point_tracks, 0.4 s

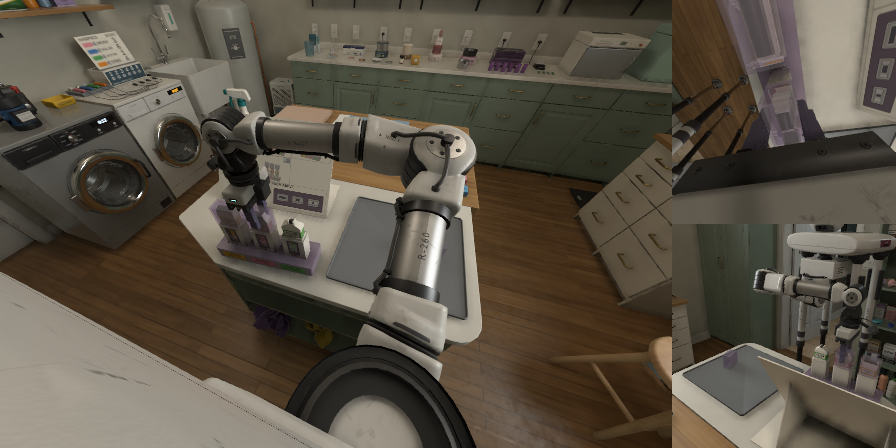R -193 -16 567, 1 68 73, 24 -72 66, 37. Base. Camera 562, 0 -68 -74
0: (243.8, 177.5, 0.479)
1: (253.2, 224.9, 0.548)
2: (263.7, 209.1, 0.586)
base: (0.000, 0.000, 0.000)

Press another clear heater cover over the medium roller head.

0: (245.5, 183.5, 0.490)
1: (255.7, 227.6, 0.563)
2: (263.9, 214.8, 0.593)
